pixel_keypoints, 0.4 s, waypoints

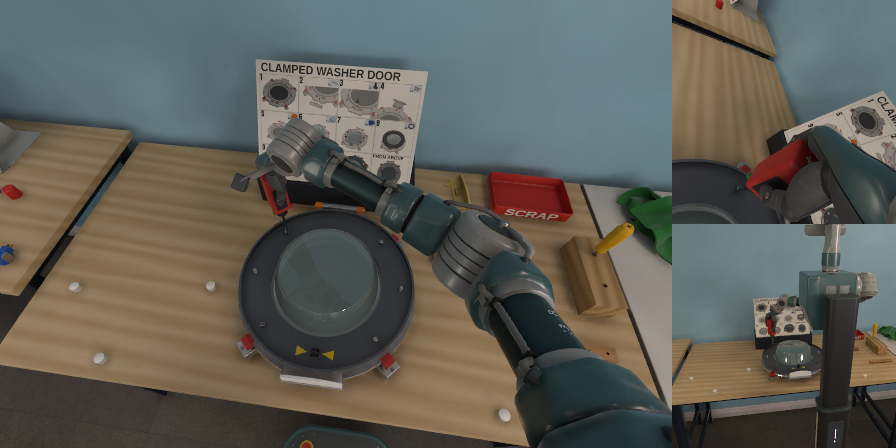R -130 -74 743, 6 55 83, -61 -64 47, 35, tips 28 22 124, 22 72 126, 2 71 126, -12 65 121, -27 88 110. Base. Camera 1605, 0 -57 -82

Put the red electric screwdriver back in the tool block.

R427378471445447481435431472t496527492i499479494m500492498r500500500l500501500
